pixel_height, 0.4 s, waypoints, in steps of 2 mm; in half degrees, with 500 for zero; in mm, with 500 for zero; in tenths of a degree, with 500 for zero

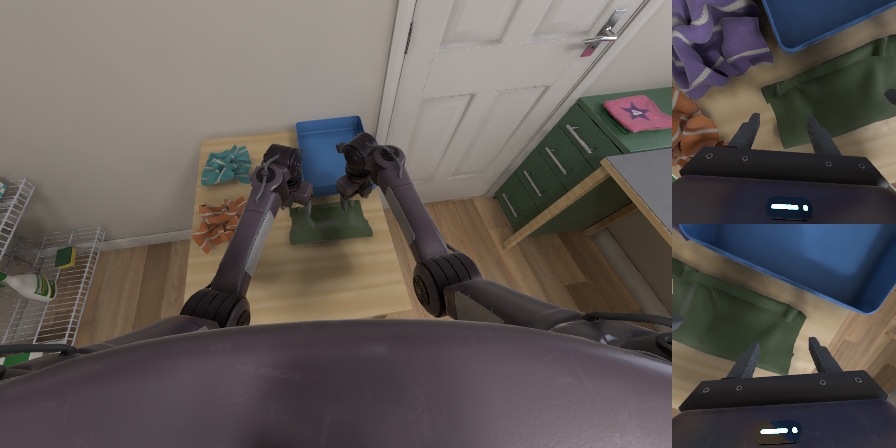R 58 675 457, 0 100 0, 81 0 58, 70. L -120 676 428, 1 100 0, 95 -1 -31, 68. Base. Camera 1509, 0 87 49, 100 0 0

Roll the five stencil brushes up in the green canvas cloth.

R351208419500443501500 L302215418501556499500 B500500500
